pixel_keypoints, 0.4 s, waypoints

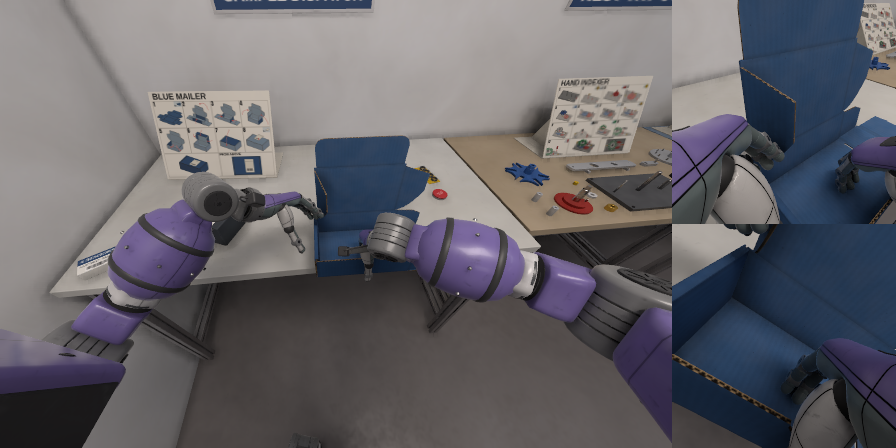R 78 103 588, 0 76 65, -1 -65 76, 70, tips 15 4 124, 21 91 125, 4 87 125, -12 90 122. L -62 14 525, 52 69 50, -31 70 -65, 94, tips 15 6 124, 21 -103 125, 4 -103 125, -13 -103 122. Base. Head 12 47. Camera 1381, 0 -68 -73

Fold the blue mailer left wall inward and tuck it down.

R533512523531585506527543519t500500500i500493500m500516501r500500500 L436452436449544458475499440t500493501i500507501m500507500r500508500 B500500500
